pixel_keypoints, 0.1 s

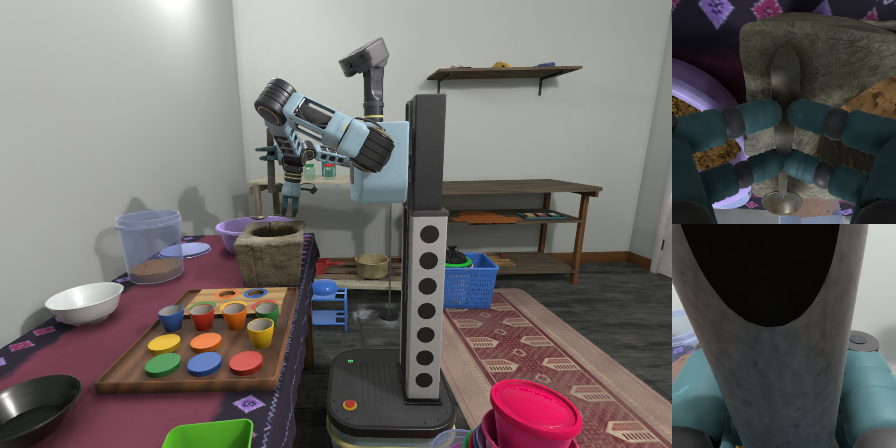R -335 -290 1429, -96 12 -24, -26 -21 94, 0, tips 19 12 115, 19 -17 84, -19 -20 80, -19 10 103. L -172 -20 1230, -14 97 20, 15 22 -96, 2, tips 19 9 108, 19 -9 108, -19 -7 108, -19 7 108. Base. Camera 1106, -2 -97 -22

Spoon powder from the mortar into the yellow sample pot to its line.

R448390498419394499419394499t500512490i500496501m500497504r500508489 L455430495452480499451479491t500496498i500506496m500505497r500495497 B500500500
